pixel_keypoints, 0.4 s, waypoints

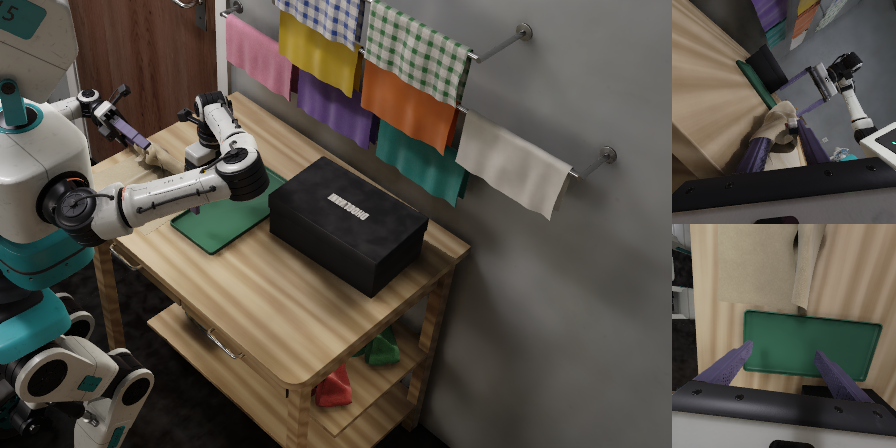R -282 -66 2053, -6 72 69, 70 -47 55, 115. L -469 -185 2202, 71 52 -47, -23 -45 -86, 47. Base. Camera 1480, 7 -71 -70

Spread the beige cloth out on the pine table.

R378398500357476500401438500 L283360499306388503317397495 B500500500
